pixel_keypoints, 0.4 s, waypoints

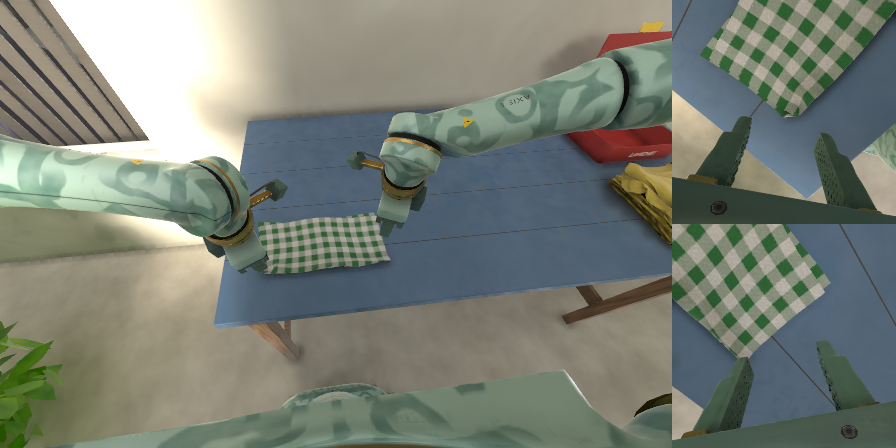R 111 -12 513, 4 45 89, 32 -85 41, 56. L -157 53 466, -5 41 91, 52 79 -33, 56. Base. Head -7 54. Camera 509, 0 -58 -81

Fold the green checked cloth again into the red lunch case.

R539415579521490557546458547 L415495535447553531416524510 B500500500 E500499
